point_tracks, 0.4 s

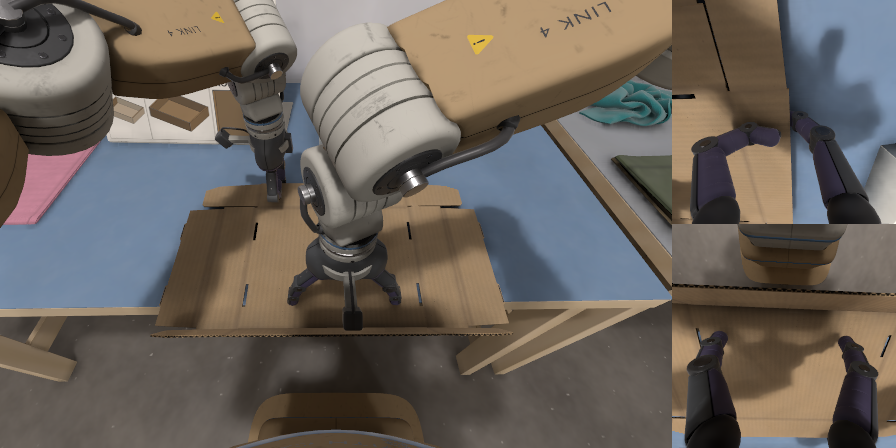R 11 107 422, -1 61 79, -100 0 -1, 126, tips 0 -75 146, 0 74 146. L -110 -68 582, 0 56 83, 0 -83 56, 0, tips 0 0 146, 0 -11 108. Base. Head 0 52. Camera 1235, 0 -61 -79
0: (345.6, 253.0, 0.328)
1: (393.1, 296.8, 0.423)
2: (292.3, 297.3, 0.422)
3: (0.000, -0.075, 0.146)
4: (0.000, 0.074, 0.146)
10: (268.7, 140.9, 0.483)
11: (280.5, 185.0, 0.588)
12: (279.4, 192.6, 0.576)
13: (0.000, 0.000, 0.146)
14: (0.000, -0.011, 0.108)
base: (0.000, 0.000, 0.000)
head: (0.001, 0.906)

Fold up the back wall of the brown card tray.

0: (354.5, 230.6, 0.345)
1: (398.3, 277.4, 0.441)
2: (301.6, 277.8, 0.440)
4: (0.000, 0.074, 0.147)
10: (268.6, 140.9, 0.483)
11: (280.4, 185.0, 0.587)
12: (279.3, 192.6, 0.576)
